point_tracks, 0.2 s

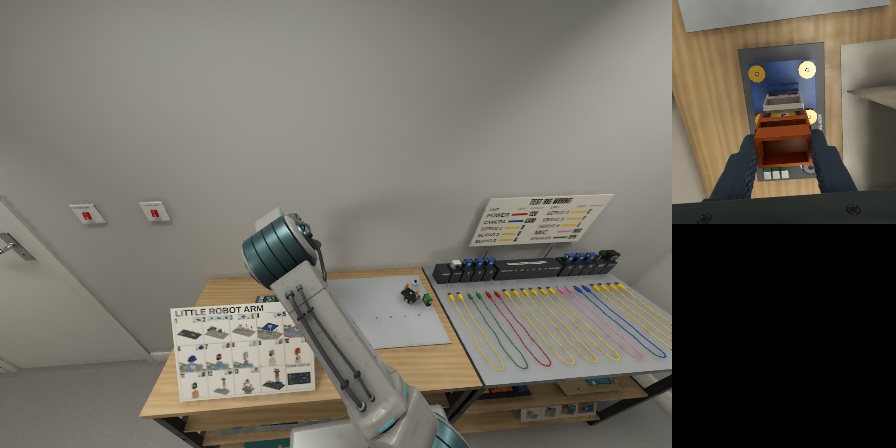R -151 186 837, -1 82 57, 4 57 -82, 42. Base. Camera 858, 0 -82 -57
0: (291.3, 248.5, 0.768)
1: (295.5, 266.7, 0.862)
2: (293.7, 279.2, 0.812)
base: (0.000, 0.000, 0.000)

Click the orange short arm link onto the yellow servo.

0: (291.2, 248.1, 0.767)
1: (295.3, 267.3, 0.857)
2: (293.8, 277.8, 0.815)
